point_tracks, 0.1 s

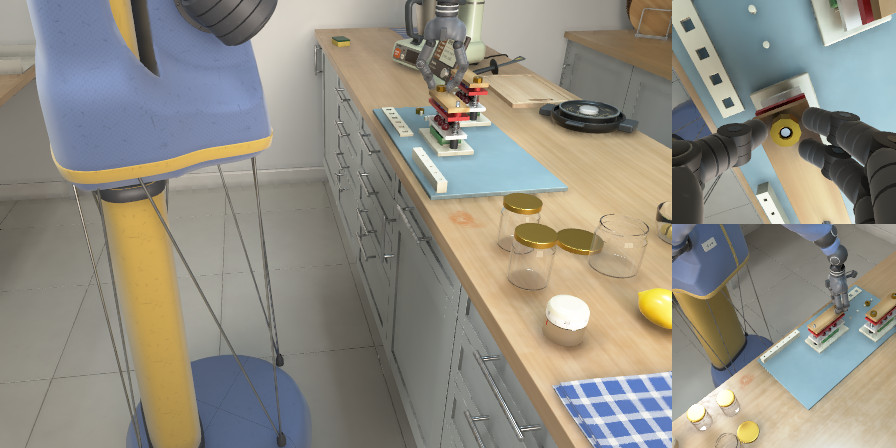R 293 -394 1602, 1 88 48, 96 13 -25, 28, tips 0 -26 177, 15 25 178, -15 24 178. Base. Camera 1518, 0 -87 -48
0: (443.7, 36.8, 1.544)
1: (431.7, 80.8, 1.608)
2: (449.1, 81.9, 1.596)
3: (0.000, -0.026, 0.177)
4: (0.015, 0.025, 0.178)
5: (-0.015, 0.024, 0.178)
base: (0.000, 0.000, 0.000)

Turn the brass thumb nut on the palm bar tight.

0: (444.3, 37.4, 1.544)
1: (431.9, 82.0, 1.601)
2: (449.2, 81.8, 1.602)
3: (0.000, -0.025, 0.176)
